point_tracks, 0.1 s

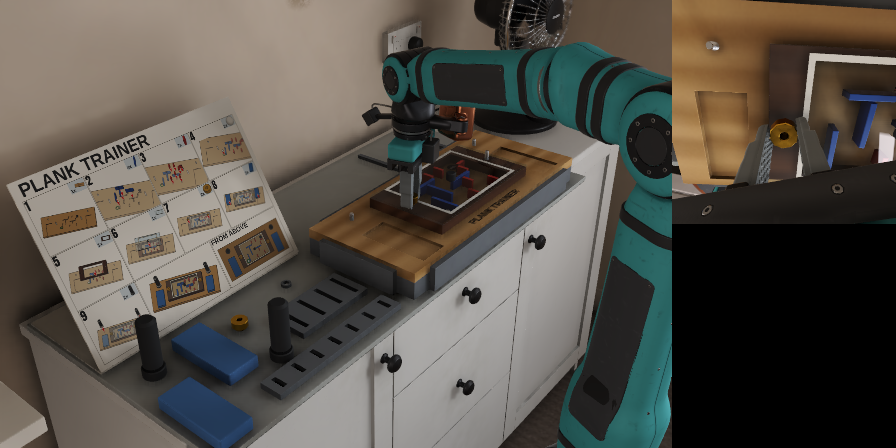R 132 -49 1439, 2 86 51, 42 -47 78, 26. Camera 792, -3 -86 -50
0: (411.0, 132.7, 1.378)
1: (404.9, 200.9, 1.421)
2: (413.9, 189.3, 1.457)

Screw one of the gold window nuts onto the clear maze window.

0: (411.0, 133.7, 1.379)
1: (397.9, 202.0, 1.423)
2: (421.2, 190.0, 1.458)
